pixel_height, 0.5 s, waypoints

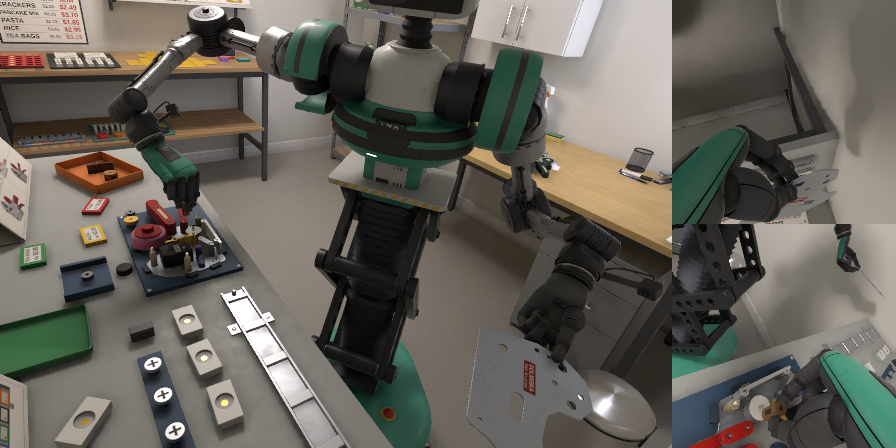R -286 450 786, -1 100 0, 92 1 -40, 2, tips 15 34 124, 16 59 125, 7 45 66, -10 42 59, -22 41 54. L 339 410 386, -51 -9 -85, 19 -98 -2, 0, tips 15 -42 124, 24 -53 125, 7 -53 125, -10 -43 56, -22 -42 51. Base. Camera 537, 5 51 86, 100 -10 0

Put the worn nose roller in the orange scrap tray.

R162187087499566501498t500505499i501495499m500500498r500501498l500501498 L554356127500500500500t505458473i494520489m497522486r500500500l500500500 B500500500
